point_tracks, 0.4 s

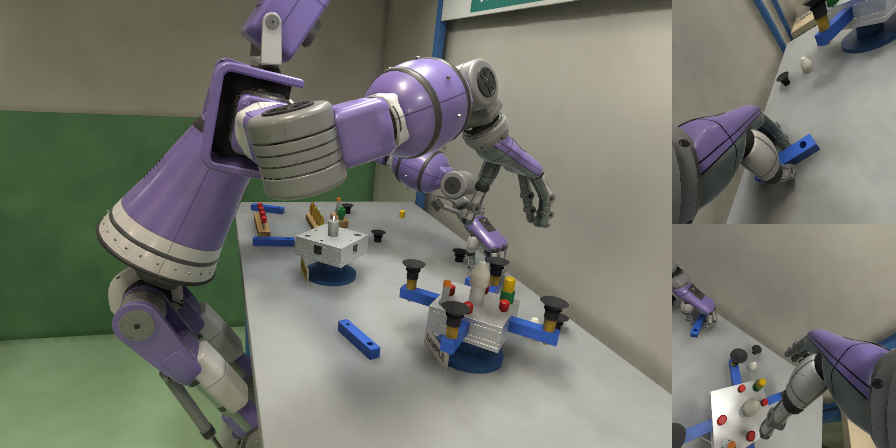R 266 -11 791, -6 95 31, 97 -2 24, 96, tips 15 -12 123, 21 106 124, 4 106 125, -13 107 122. L 341 122 1160, -6 95 31, -67 -27 69, 20, tips 15 -29 124, 24 -63 126, 6 -63 126, -10 -40 66. Base. Camera 468, 6 -95 -31
0: (514.1, 141.3, 0.754)
1: (468.4, 216.8, 0.777)
2: (532.8, 215.8, 0.805)
3: (0.015, -0.012, 0.123)
4: (0.021, 0.106, 0.124)
5: (0.004, 0.106, 0.125)
6: (-0.013, 0.107, 0.122)
10: (488.1, 226.4, 1.123)
11: (472.9, 272.0, 1.174)
12: (487.7, 277.8, 1.146)
13: (0.015, -0.029, 0.124)
14: (0.024, -0.063, 0.126)
15: (0.006, -0.063, 0.126)
16: (-0.010, -0.040, 0.066)
base: (0.000, 0.000, 0.000)

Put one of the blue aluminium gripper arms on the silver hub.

10: (488.1, 226.4, 1.123)
11: (476.1, 273.3, 1.168)
12: (484.3, 276.5, 1.152)
13: (0.016, -0.038, 0.122)
14: (0.023, -0.058, 0.124)
15: (0.006, -0.058, 0.124)
16: (-0.010, -0.040, 0.064)
